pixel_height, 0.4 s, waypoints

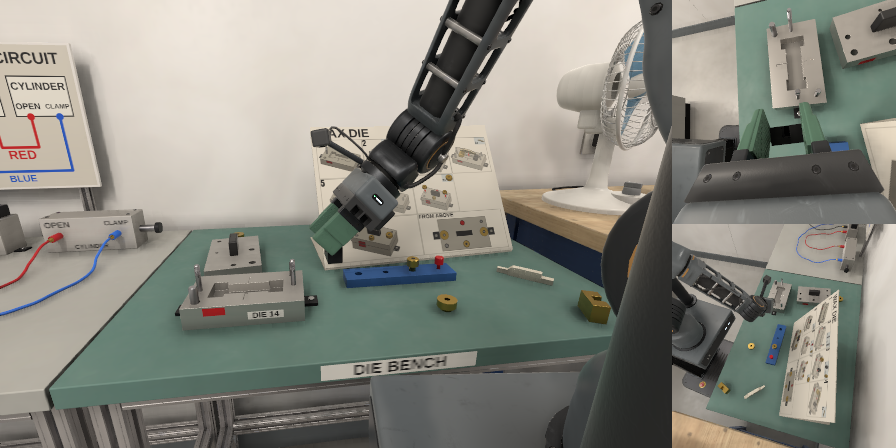R -16 156 448, -70 70 -12, -17 1 99, 38. Base. Camera 276, 0 30 95, 100 1 0

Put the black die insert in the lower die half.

R270229125501504500462 B500500500
